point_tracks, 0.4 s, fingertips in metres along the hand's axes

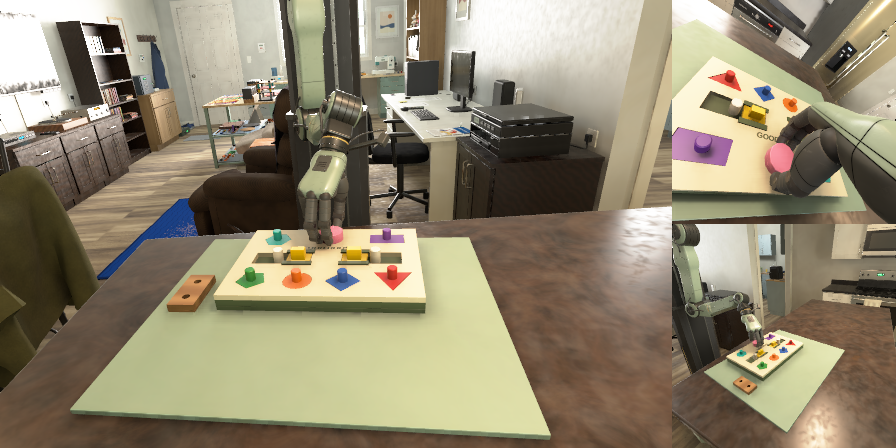R -11 14 854, 6 91 41, -47 39 -79, 45, tips 16 24 148, 32 87 150, 9 88 150, -14 52 68. Base. Camera 426, -7 -91 -41
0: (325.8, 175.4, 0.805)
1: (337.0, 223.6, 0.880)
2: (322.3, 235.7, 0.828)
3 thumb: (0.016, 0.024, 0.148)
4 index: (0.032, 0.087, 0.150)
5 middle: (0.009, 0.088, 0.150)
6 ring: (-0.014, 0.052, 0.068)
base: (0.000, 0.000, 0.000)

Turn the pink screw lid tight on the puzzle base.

0: (325.7, 175.3, 0.806)
1: (339.2, 226.0, 0.867)
2: (320.3, 232.7, 0.843)
3 thumb: (0.026, 0.035, 0.147)
4 index: (0.030, 0.082, 0.149)
5 middle: (0.008, 0.081, 0.148)
6 ring: (-0.014, 0.051, 0.068)
